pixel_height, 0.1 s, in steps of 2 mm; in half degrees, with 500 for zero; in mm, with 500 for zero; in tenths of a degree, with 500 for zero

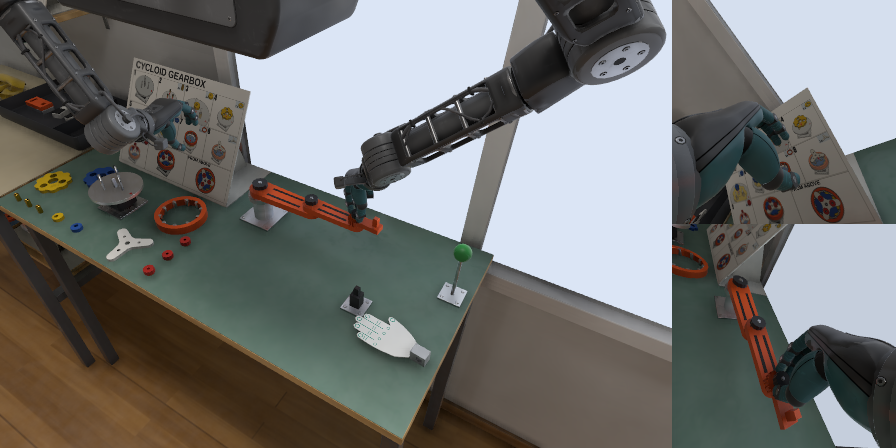R 44 623 753, 0 100 -1, -24 1 97, 18, tips 15 30 124, 23 62 125, 6 63 125, -10 43 56. L -348 537 935, 15 85 50, -24 53 -82, 52, tips 15 -14 124, 24 -81 126, 7 -80 125, -10 -40 66. Base. Camera 1555, 0 66 75, 100 0 0

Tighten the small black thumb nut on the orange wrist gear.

R356211466500489499503t500497500i500502500m501502500r500499500 L185132509500500500501t500500500i500500500m500500500r500500500 B500500500
